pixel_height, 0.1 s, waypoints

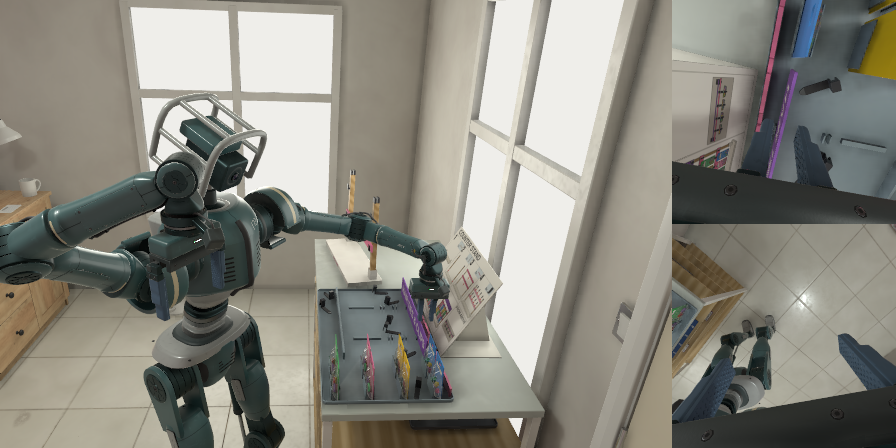R -226 424 688, 0 100 -1, -52 0 -85, 110. L 302 812 1236, -1 100 -5, -100 -1 -5, 24. Base. Camera 933, 1 38 92, 100 -3 0

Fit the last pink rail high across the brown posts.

R191295509501500500500 L434327091504500499500 B501500500
